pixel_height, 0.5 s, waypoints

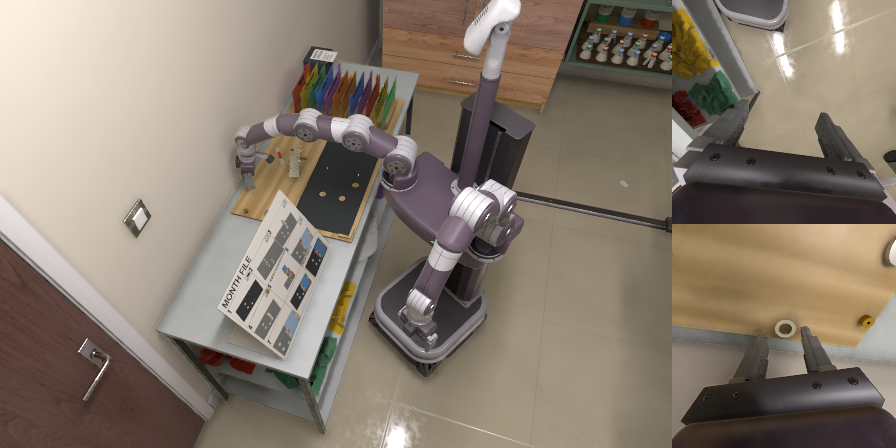R -429 1426 1254, -13 99 0, 3 0 -100, 47. L 149 1367 566, 0 100 0, 65 0 -76, 94. Base. Camera 1482, -5 81 58, 100 6 0

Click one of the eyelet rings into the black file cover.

R250183025500500500500 L415334113500500500500 B500500500
